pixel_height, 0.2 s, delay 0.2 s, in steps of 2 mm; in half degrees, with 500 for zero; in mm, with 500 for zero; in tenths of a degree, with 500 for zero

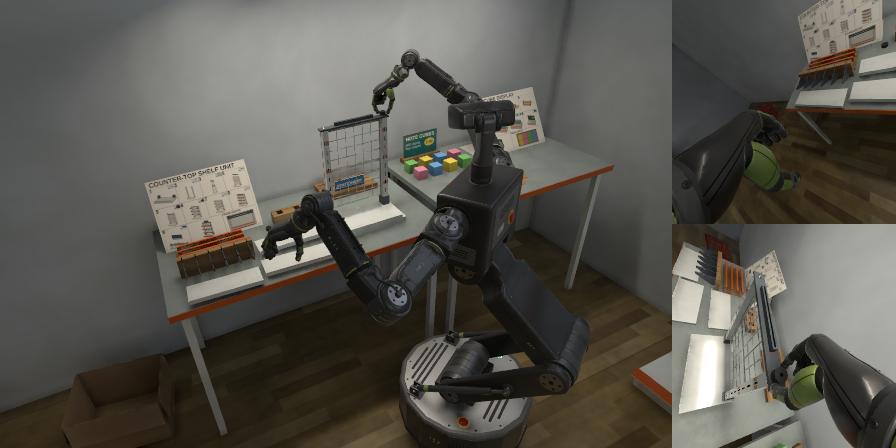R 146 604 1789, 0 100 0, -98 0 19, 14, tips 17 28 124, 15 69 125, 6 45 71, -10 42 62, -22 41 55. L -197 748 1042, -9 100 4, 93 9 -36, 56, tips 15 -11 124, 21 -82 125, 4 -83 125, -13 -82 122, -27 -85 109. Base. Camera 1798, -4 53 85, 100 7 0

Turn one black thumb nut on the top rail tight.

R382110597500500500490t482508500i517493500m500500500r500500500l501500500 L285253525500500500501t500501500i500500500m500500500r500501500l500500499 B500500500
